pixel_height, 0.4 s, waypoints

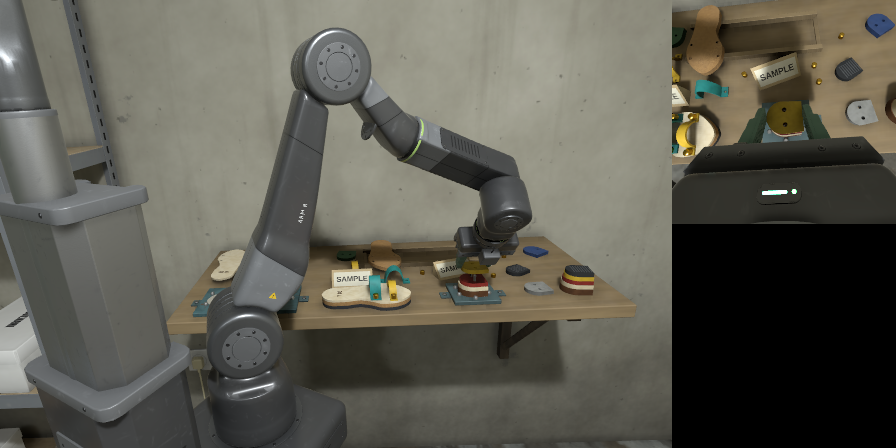R 283 378 818, 1 76 65, 100 0 -1, 52. Base. Camera 461, -2 32 95, 100 6 0

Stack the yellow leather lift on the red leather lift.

R472266069500499500490 B500500500
